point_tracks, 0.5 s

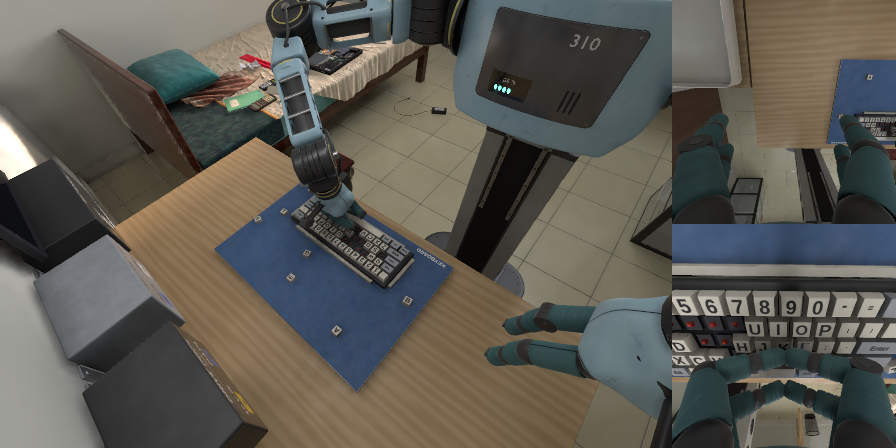R 19 -15 737, 26 43 86, -74 -49 47, 0, tips 19 -5 108, 19 7 108, -19 6 109, -19 -6 109. L 210 143 259, 9 61 79, -73 -50 47, 112, tips 19 66 131, 19 -66 131, -19 -66 131, -19 66 131. Base. Camera 606, -9 -61 -79
0: (329.1, 190.8, 0.633)
1: (346.0, 218.9, 0.732)
2: (339.8, 214.9, 0.742)
3: (0.019, -0.005, 0.108)
4: (0.019, 0.007, 0.108)
5: (-0.019, 0.006, 0.109)
6: (-0.019, -0.006, 0.109)
10: (705.3, 352.3, 0.164)
11: (506.0, 339.0, 0.290)
12: (681.3, 458.9, 0.228)
13: (0.019, 0.066, 0.131)
14: (0.019, -0.066, 0.131)
15: (-0.019, -0.066, 0.131)
16: (-0.019, 0.066, 0.131)
base: (0.000, 0.000, 0.000)

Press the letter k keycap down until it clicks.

0: (329.9, 194.8, 0.643)
1: (346.6, 221.9, 0.742)
2: (340.4, 218.0, 0.751)
3: (0.019, -0.002, 0.106)
4: (0.019, 0.001, 0.105)
5: (-0.019, 0.000, 0.104)
6: (-0.019, 0.000, 0.104)
10: (706.4, 352.7, 0.164)
11: (506.6, 339.0, 0.290)
12: (681.9, 459.0, 0.228)
